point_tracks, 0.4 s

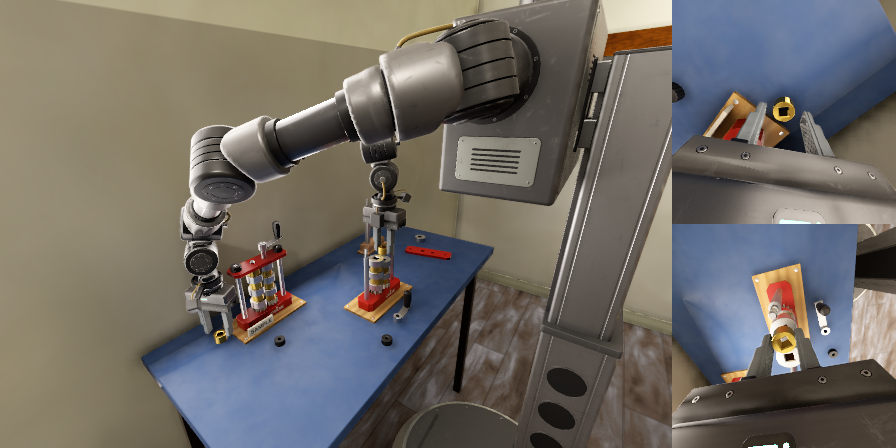R 137 68 884, 5 93 36, 76 20 -61, 30. L -297 266 781, 5 93 37, -98 -3 21, 49. Base. Camera 553, -5 -93 -37
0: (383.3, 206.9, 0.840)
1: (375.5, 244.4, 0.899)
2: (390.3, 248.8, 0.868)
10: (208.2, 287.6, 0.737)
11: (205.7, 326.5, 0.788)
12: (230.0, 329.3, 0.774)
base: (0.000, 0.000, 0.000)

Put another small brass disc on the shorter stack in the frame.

0: (383.1, 213.0, 0.846)
1: (376.8, 250.4, 0.901)
2: (388.5, 254.0, 0.877)
10: (209.4, 293.6, 0.743)
11: (206.6, 331.9, 0.794)
12: (231.0, 334.5, 0.780)
